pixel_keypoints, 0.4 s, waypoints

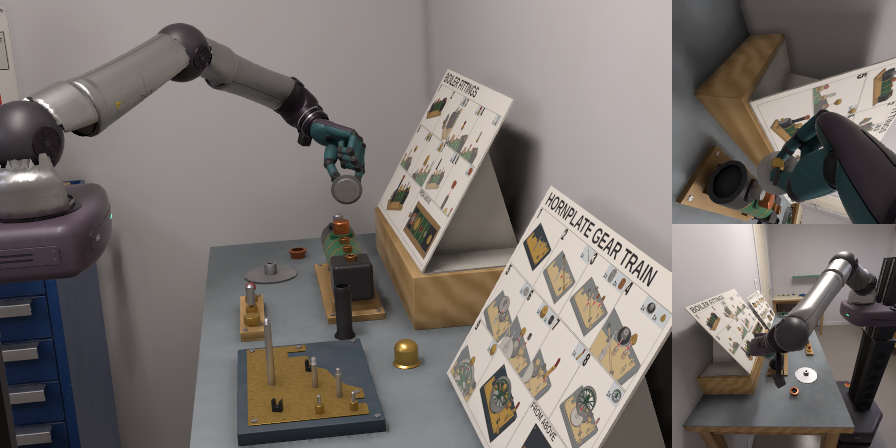R 21 -79 1834, 3 87 -50, 100 -5 -3, 2, tips 15 35 124, 16 59 125, 6 45 62, -10 42 56, -22 41 51. Base. Camera 584, -6 -96 -27

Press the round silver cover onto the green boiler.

R505407522507479518514478519t504530487i506472486m500500500r500500500l500500500 B500500500
